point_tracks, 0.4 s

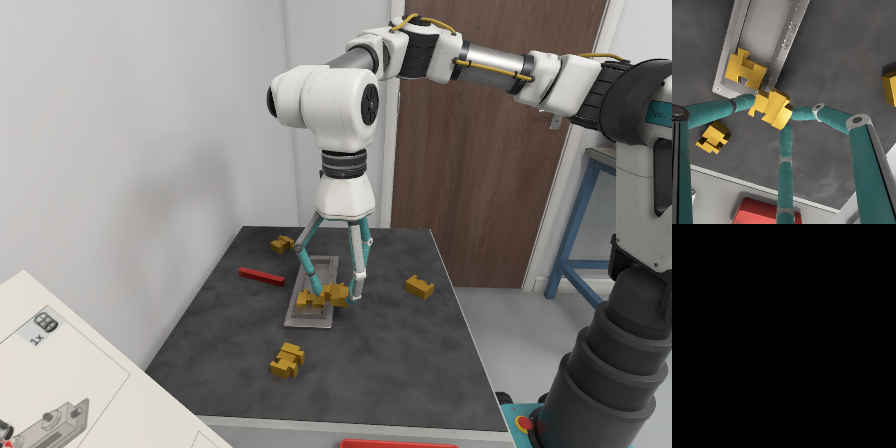R 15 111 539, 2 89 45, 98 7 -17, 33, tips 0 -42 200, 11 8 200, -10 8 201. Base. Camera 408, -2 -89 -46
0: (343.7, 225.6, 0.485)
1: (328.3, 289.6, 0.544)
2: (360.6, 292.9, 0.535)
3: (0.000, -0.042, 0.200)
4: (0.011, 0.008, 0.200)
5: (-0.010, 0.008, 0.201)
base: (0.000, 0.000, 0.000)

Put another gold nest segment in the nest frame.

0: (318.3, 215.9, 0.540)
1: (310.3, 275.6, 0.596)
2: (331.6, 276.5, 0.593)
3: (0.000, -0.014, 0.194)
4: (0.002, -0.011, 0.193)
5: (-0.002, -0.012, 0.194)
